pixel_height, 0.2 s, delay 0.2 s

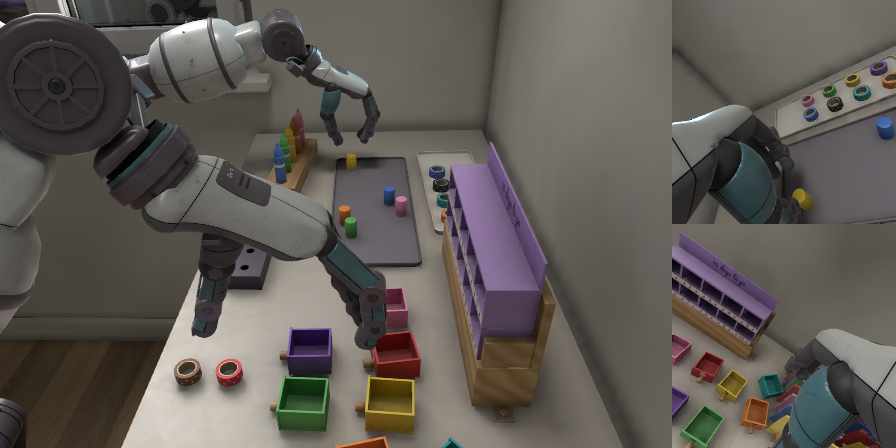R -60 326 345, 0 100 0, 100 0 -2, 119, tips 21 -14 152, 30 130 154, 6 130 155. L 12 467 1059, 4 100 1, -97 4 -25, 33, tips 21 -31 153, 34 -84 154, 9 -85 154. Base. Camera 554, -2 55 84, 100 4 0

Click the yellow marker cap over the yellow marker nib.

R283319228 L349149051500500500496t500499500i499501500m500503500 B500500500
